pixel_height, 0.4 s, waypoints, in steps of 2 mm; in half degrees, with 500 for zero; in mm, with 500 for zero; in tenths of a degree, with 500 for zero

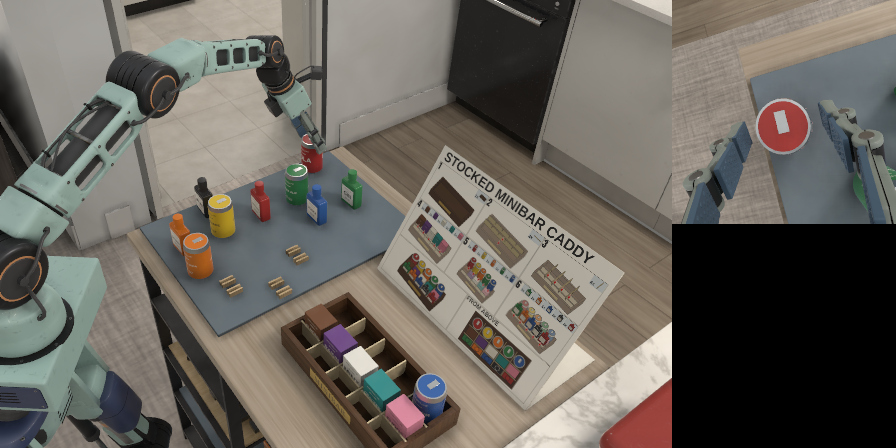R -42 925 1330, 33 91 23, 56 0 -83, 69. Base. Camera 1909, 1 67 74, 100 -2 0

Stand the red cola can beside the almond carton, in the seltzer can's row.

R309137491 B500500500
